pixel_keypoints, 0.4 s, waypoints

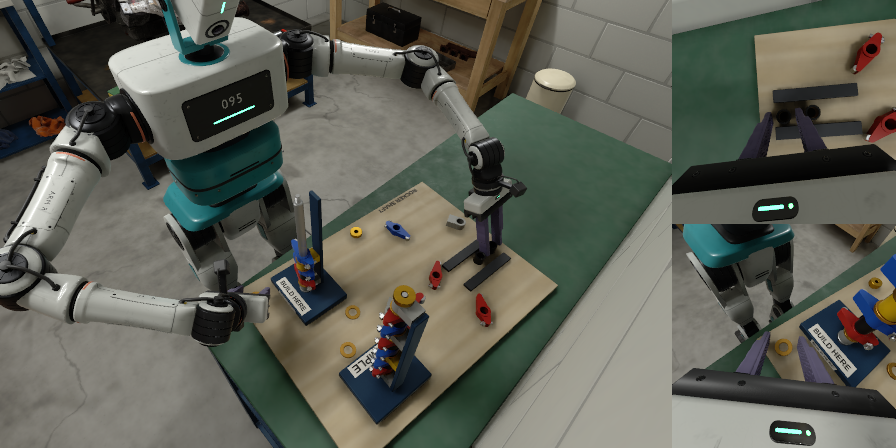R -191 158 907, 4 -2 100, 100 6 -4, 51. L 399 54 1012, 24 82 52, -76 50 -43, 42. Base. Camera 835, 1 -65 -76

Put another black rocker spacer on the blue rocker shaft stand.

R402617500401599500433602500 L651471499650532508655527490 B500500500
